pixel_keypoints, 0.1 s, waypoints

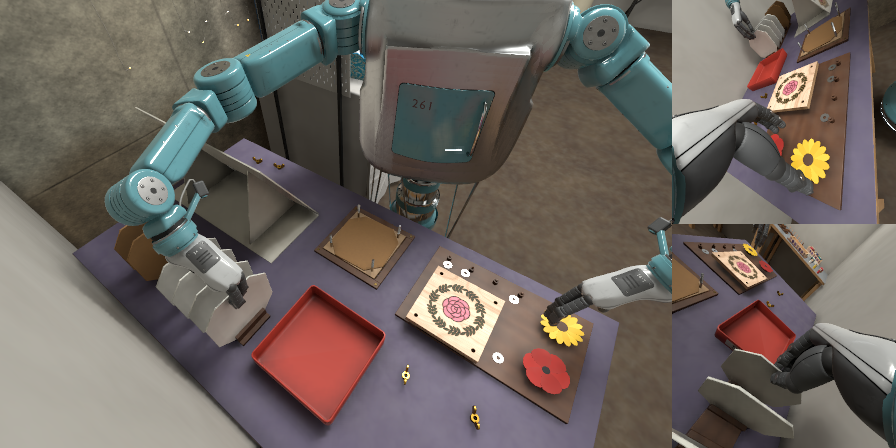R -181 124 574, 1 62 78, 80 46 -38, 0, tips 15 38 124, 21 52 125, 5 52 126. L 448 161 595, 3 64 77, 99 -13 7, 89, tips 15 5 125, 21 -98 125, 4 -99 125. Base. Camera 656, -3 -64 -77

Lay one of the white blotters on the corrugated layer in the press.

R378546496394596497402605497t501507498i500497499m500497498 L782577496766621496714634496t500500500i500500500m500501500 B500500501
